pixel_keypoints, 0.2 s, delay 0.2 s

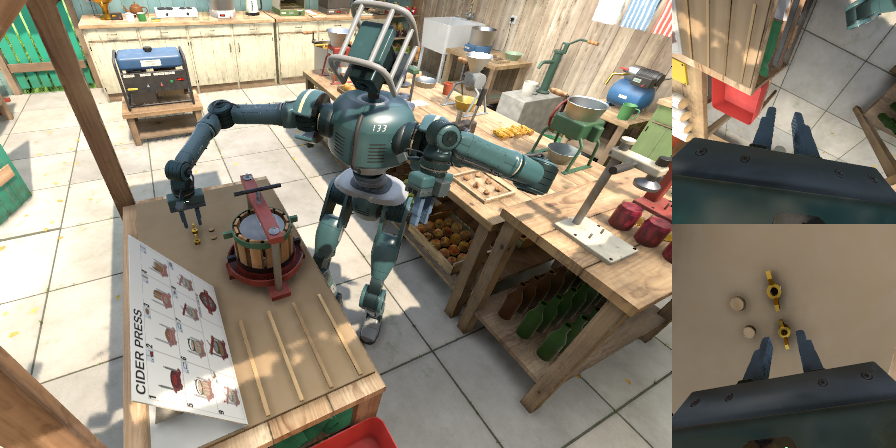R -499 -5 1206, -5 77 64, -90 24 -36, 34. L 206 -12 858, -15 89 43, 79 -15 59, 24. Base. Camera 846, 5 -77 -64

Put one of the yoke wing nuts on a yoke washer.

R351466520 L595423500 B500500500
